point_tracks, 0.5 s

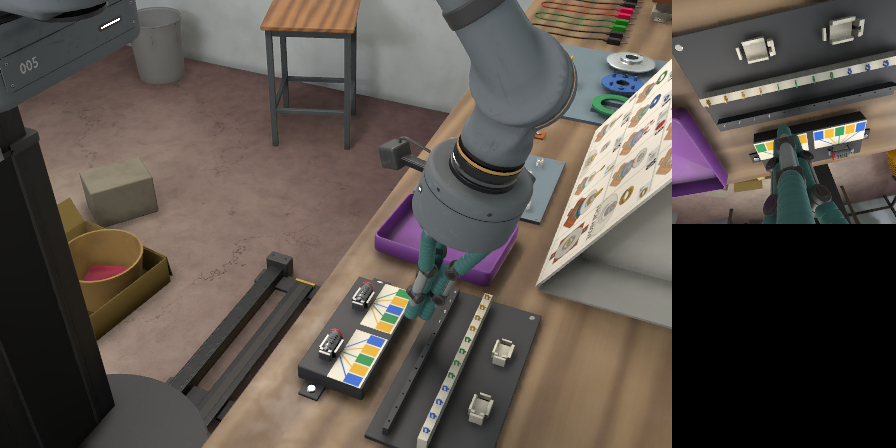R 92 90 791, -21 70 68, 7 71 -71, 2. Camera 1391, -1 -80 -60
0: (453.8, 229.0, 0.710)
1: (417.1, 297.0, 0.799)
2: (420.1, 312.9, 0.784)

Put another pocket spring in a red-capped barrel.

0: (402.0, 208.3, 0.728)
1: (373.1, 273.9, 0.821)
2: (374.9, 287.9, 0.807)
